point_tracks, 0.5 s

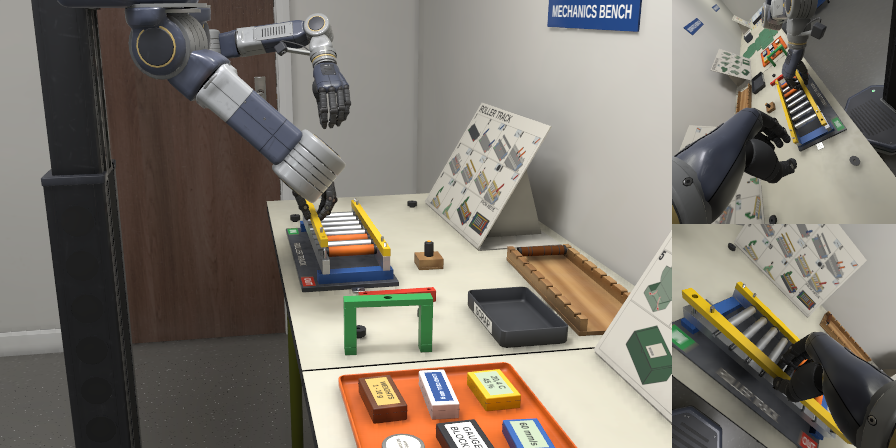R -47 -23 1572, 3 96 28, 95 -11 29, 9, tips 15 35 124, 21 60 125, 4 58 125, -12 55 121, -28 56 109. L -27 -246 1805, 2 96 27, -24 -26 94, 26, tips 15 -26 125, 21 -67 126, 4 -67 125, -13 -68 122, -27 -69 109. Base. Camera 511, -2 -96 -28
0: (310.6, 155.3, 1.539)
1: (306.0, 212.6, 1.568)
2: (319.3, 211.2, 1.576)
3: (0.015, 0.035, 0.124)
4: (0.021, 0.060, 0.125)
5: (0.004, 0.058, 0.125)
6: (-0.012, 0.055, 0.121)
7: (-0.028, 0.056, 0.109)
10: (322.9, 69.4, 1.772)
11: (321.8, 119.1, 1.826)
12: (326.0, 121.6, 1.783)
13: (0.015, -0.026, 0.125)
14: (0.021, -0.067, 0.126)
15: (0.004, -0.067, 0.125)
16: (-0.013, -0.068, 0.122)
17: (-0.027, -0.069, 0.109)
base: (0.000, 0.000, 0.000)

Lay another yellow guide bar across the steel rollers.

0: (310.7, 156.9, 1.540)
1: (308.0, 214.0, 1.570)
2: (317.2, 213.0, 1.576)
3: (0.014, 0.052, 0.118)
4: (0.021, 0.051, 0.122)
5: (0.004, 0.053, 0.123)
6: (-0.012, 0.052, 0.120)
7: (-0.028, 0.057, 0.109)
